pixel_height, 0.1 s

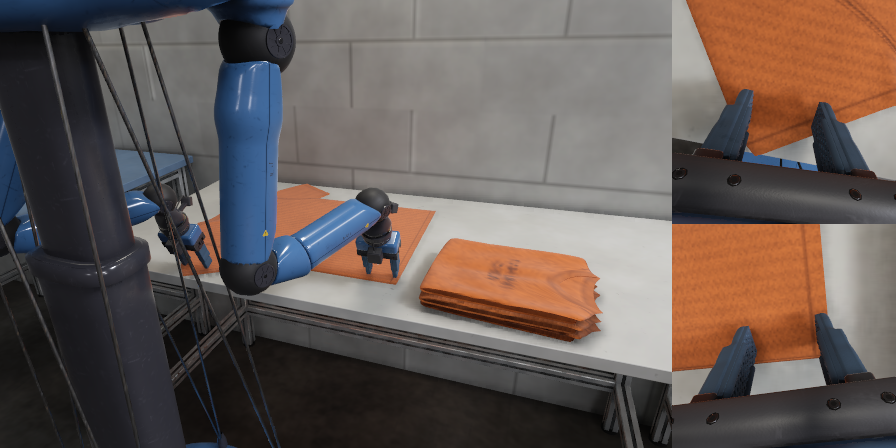R 95 572 1040, 13 91 40, 95 0 -32, 55. L -383 572 1114, 13 91 40, 95 0 -32, 55. Base. Camera 599, -1 40 92, 100 3 0

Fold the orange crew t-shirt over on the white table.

R381270021500500500500 L196262020500500500500 B500500500
